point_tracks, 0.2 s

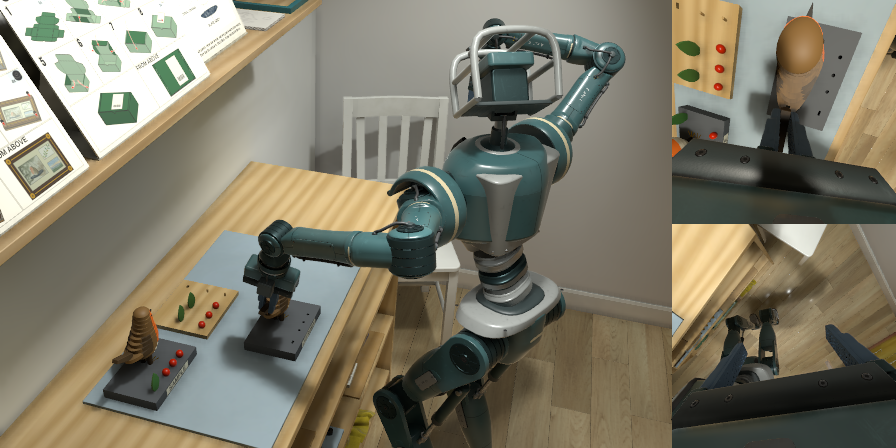R 417 -332 2046, -2 85 53, 74 -35 58, 110. L -152 180 1611, -16 72 67, 94 32 -12, 12. Base. Camera 1979, 2 -85 -53
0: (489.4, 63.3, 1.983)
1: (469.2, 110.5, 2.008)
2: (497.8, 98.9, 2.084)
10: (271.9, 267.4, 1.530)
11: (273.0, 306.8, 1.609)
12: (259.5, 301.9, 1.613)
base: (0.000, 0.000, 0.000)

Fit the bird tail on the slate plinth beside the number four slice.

0: (489.4, 63.4, 1.983)
1: (469.2, 110.6, 2.008)
2: (497.8, 98.9, 2.084)
10: (272.0, 269.9, 1.536)
11: (270.5, 308.1, 1.616)
12: (262.1, 305.1, 1.618)
